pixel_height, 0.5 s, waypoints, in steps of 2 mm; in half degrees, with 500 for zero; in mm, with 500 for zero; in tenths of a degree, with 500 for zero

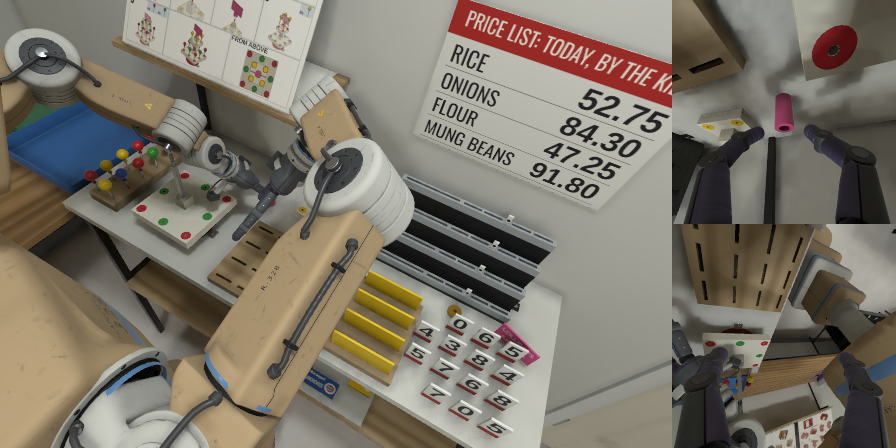R -97 555 461, -57 80 -17, -16 -31 -94, 126, tips 0 -74 146, 0 74 147. L -107 691 660, 41 81 42, -71 0 70, 46, tips 0 32 146, 0 -31 147. Base. Camera 1617, 9 77 63, 99 -12 0

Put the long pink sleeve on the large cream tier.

R251212531 L268190450500499500483t500491500i500509500 B500501500
